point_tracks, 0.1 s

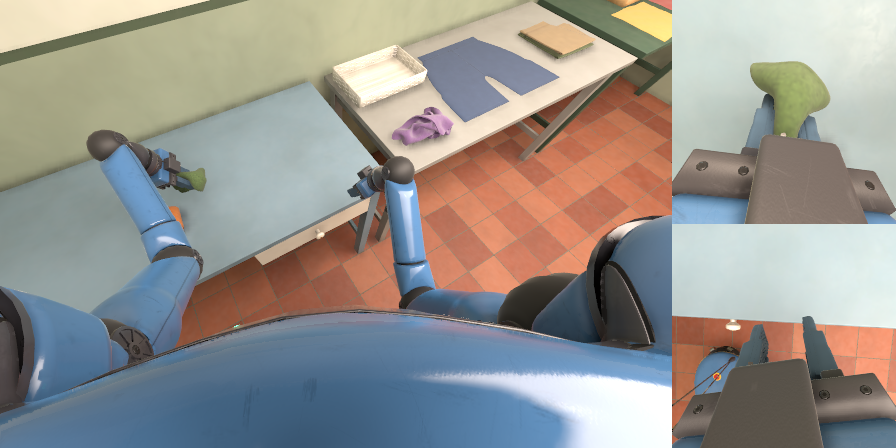R 69 -115 802, -36 4 93, 73 -61 30, 40. L -453 -133 776, 28 18 94, 16 96 -23, 22. Base. Camera 1581, 0 -45 -90
0: (375.2, 179.9, 0.690)
1: (349.7, 192.7, 0.793)
2: (362.9, 182.1, 0.812)
10: (152.6, 164.7, 0.663)
11: (190.0, 186.5, 0.771)
12: (189.6, 174.2, 0.781)
base: (0.000, 0.000, 0.000)

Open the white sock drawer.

0: (371.0, 186.9, 0.701)
1: (345.9, 198.2, 0.803)
2: (360.0, 187.4, 0.822)
10: (152.8, 164.5, 0.662)
11: (190.1, 185.1, 0.772)
12: (189.9, 175.3, 0.779)
